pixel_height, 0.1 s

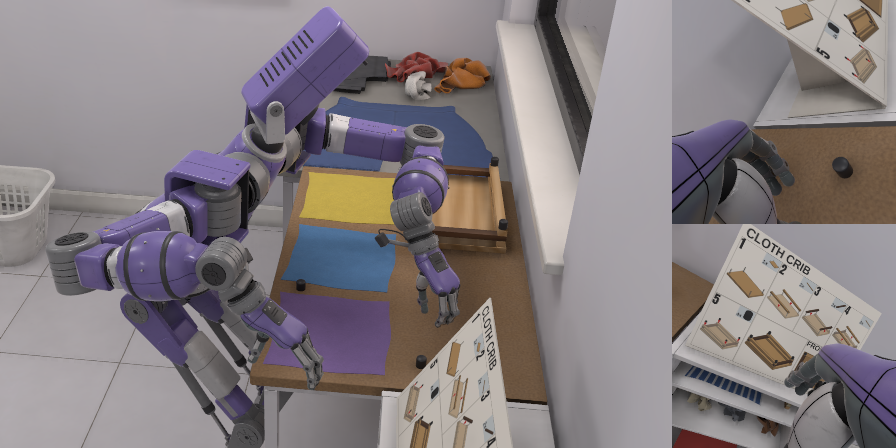R -53 1005 1136, 0 100 0, 94 0 -33, 96, tips 15 -12 123, 21 106 124, 4 106 125, -13 107 122. L 243 1128 1448, 0 100 1, -63 0 78, 34, tips 15 -23 124, 24 -71 125, 6 -71 125, -10 -40 66. Base. Camera 1209, 2 53 85, 100 -3 0

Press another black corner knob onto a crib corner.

R284365203500500500500 L425332065499506501499t500500500i500500500m500500500r500500500
